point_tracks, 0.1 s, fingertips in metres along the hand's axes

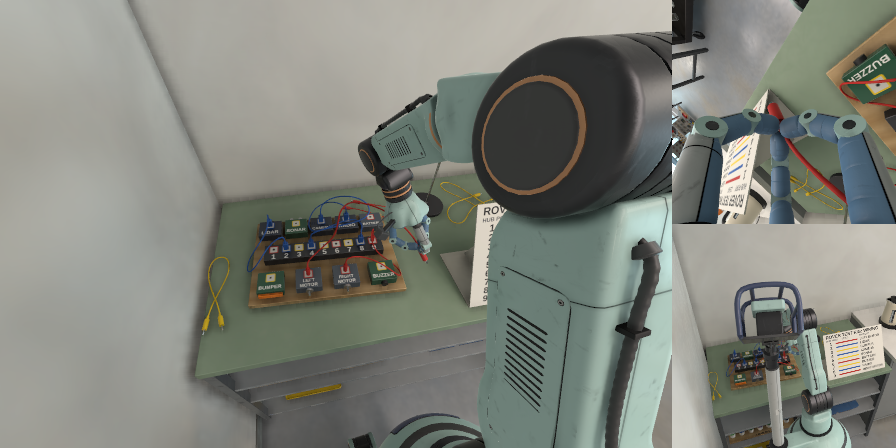R 197 55 614, 42 77 47, -24 -40 88, 4, tips 0 -14 137, 8 0 133, -8 0 133. Base. Camera 1554, 0 -68 -73
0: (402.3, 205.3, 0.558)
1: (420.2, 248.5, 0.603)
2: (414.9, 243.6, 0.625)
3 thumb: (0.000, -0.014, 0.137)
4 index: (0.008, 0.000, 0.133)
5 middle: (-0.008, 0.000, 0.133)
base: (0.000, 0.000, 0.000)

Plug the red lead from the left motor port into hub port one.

0: (379.8, 190.7, 0.546)
1: (396.5, 235.9, 0.597)
2: (394.6, 231.1, 0.614)
3 thumb: (0.000, -0.017, 0.139)
4 index: (0.000, -0.001, 0.127)
5 middle: (0.000, -0.001, 0.127)
